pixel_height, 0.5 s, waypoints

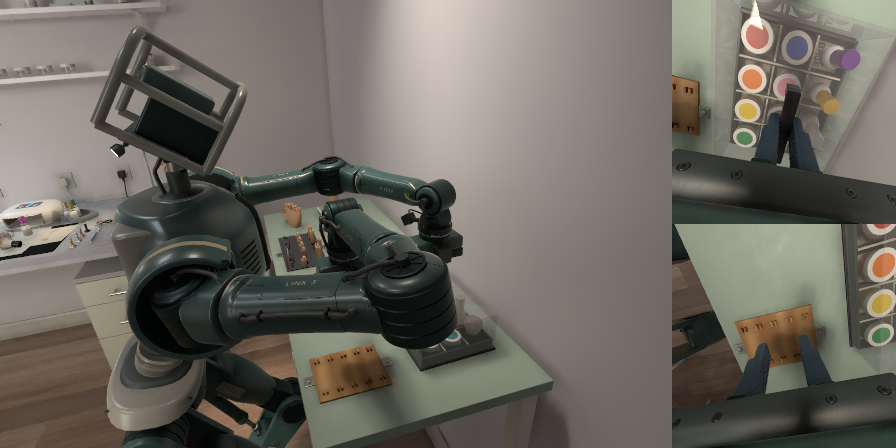R -9 475 627, -1 100 0, 97 1 25, 34. L 180 481 706, 0 100 0, 96 0 28, 13. Base. Camera 596, -3 41 91, 100 7 0

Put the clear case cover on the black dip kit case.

R348309121500500500500 L431284115499500500521 B500500500
